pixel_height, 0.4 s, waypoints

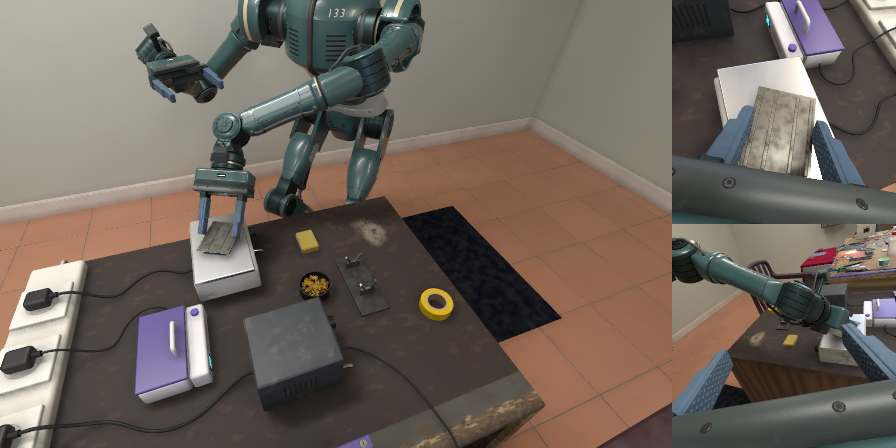R -318 309 800, 70 17 -70, -71 0 -71, 110. L -224 477 505, -8 67 -74, -99 2 12, 59. Camera 574, 2 67 74, 100 -2 0

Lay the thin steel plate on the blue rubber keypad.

R195088265 L218236085500500500487
